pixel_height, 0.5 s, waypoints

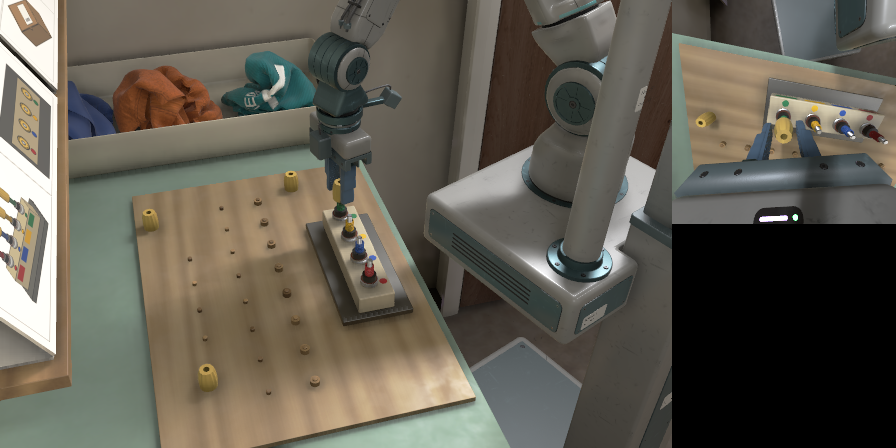R 7 755 1019, 1 100 -1, 50 -1 -86, 33. Base. Camera 867, 0 63 78, 100 0 0

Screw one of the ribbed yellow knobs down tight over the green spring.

R339187113500495500485 B500500500
